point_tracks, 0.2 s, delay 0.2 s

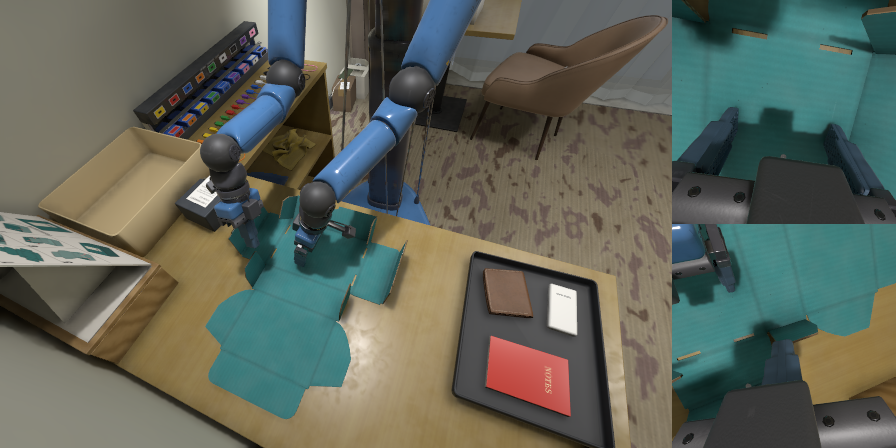R -202 42 745, 14 83 54, -46 54 -71, 0. L -73 59 835, -16 49 86, 40 -76 51, 93. Base. Camera 1543, -8 -58 -81
0: (235.5, 196.9, 0.680)
1: (253.7, 238.2, 0.752)
2: (248.3, 243.1, 0.738)
10: (312.0, 223.3, 0.732)
11: (316.7, 228.8, 0.864)
12: (298.1, 262.5, 0.806)
base: (0.000, 0.000, 0.000)

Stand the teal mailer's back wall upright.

0: (221.8, 229.1, 0.666)
1: (239.2, 270.5, 0.733)
2: (233.2, 275.6, 0.718)
10: (313.3, 225.5, 0.742)
11: (317.8, 230.5, 0.873)
12: (299.5, 264.1, 0.816)
